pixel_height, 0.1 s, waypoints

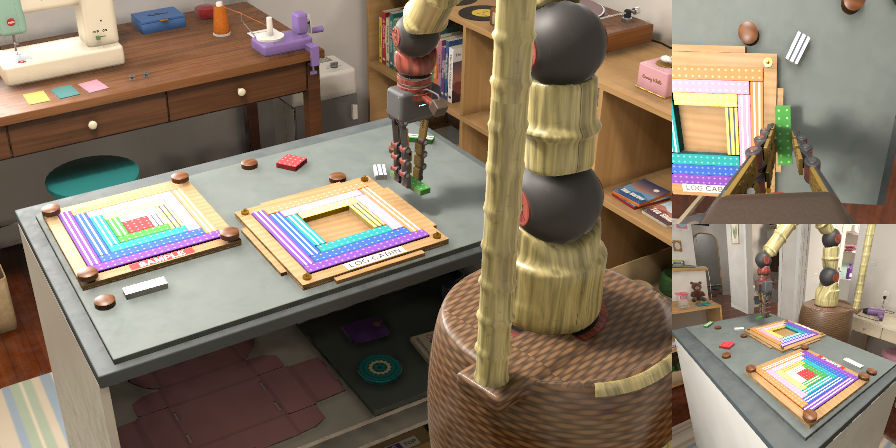R 119 834 1645, -3 100 0, 84 3 54, 24. Base. Camera 920, -2 50 87, 100 3 0

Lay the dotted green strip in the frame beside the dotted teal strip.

R400176080499480502493 B500500500
